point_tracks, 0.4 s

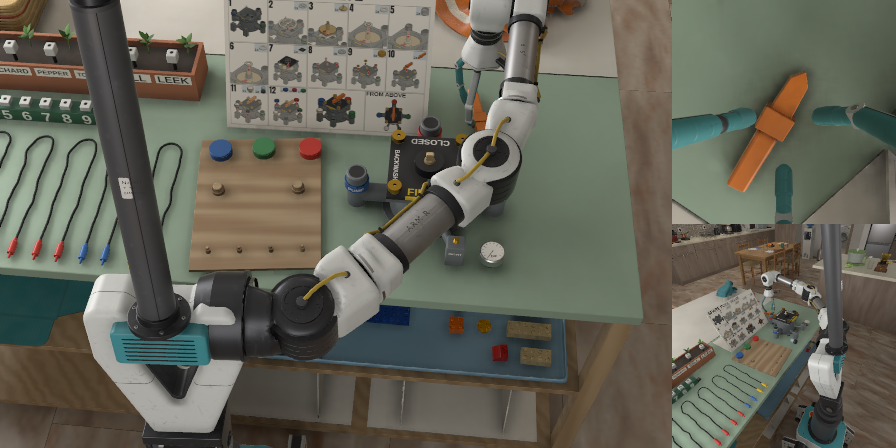R 292 -237 1820, 5 58 81, -99 10 -2, 54, tips 0 -33 199, 29 16 200, -29 17 199. Base. Camera 1411, -2 -57 -82
0: (481.3, 66.4, 1.723)
1: (493.7, 106.6, 1.821)
2: (458.4, 110.2, 1.820)
3: (0.000, -0.033, 0.199)
4: (0.029, 0.016, 0.200)
5: (-0.029, 0.017, 0.199)
base: (0.000, 0.000, 0.000)

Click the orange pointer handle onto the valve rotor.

0: (482.0, 69.3, 1.733)
1: (494.4, 109.1, 1.832)
2: (459.2, 112.7, 1.830)
5: (-0.029, 0.016, 0.199)
